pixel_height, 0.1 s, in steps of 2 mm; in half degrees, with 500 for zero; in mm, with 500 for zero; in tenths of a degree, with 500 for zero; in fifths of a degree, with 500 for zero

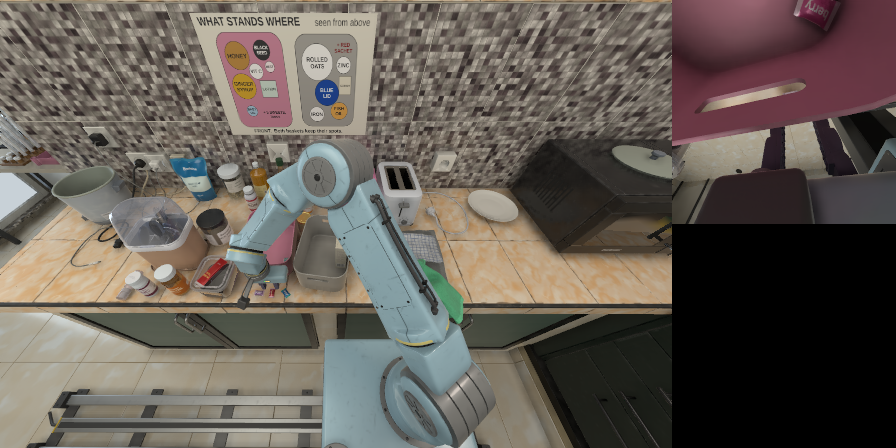R -218 647 315, 0 100 0, 100 0 1, 28. Base. Head 0 49. Camera 1557, 0 75 66, 100 0 0

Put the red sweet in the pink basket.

R265285453500500500500 B500500500
